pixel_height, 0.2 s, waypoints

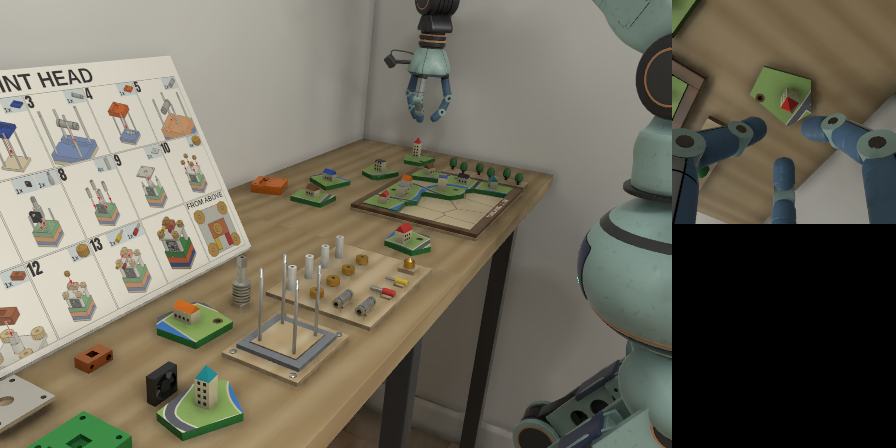R 219 269 1419, 0 100 -1, 42 1 91, 32, tips 0 -24 146, 20 12 147, -21 12 147. Base. Camera 380, 2 36 93, 100 -7 0

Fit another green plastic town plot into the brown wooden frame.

R420130071500500500501t500500500i500500500m500500499 B500500500
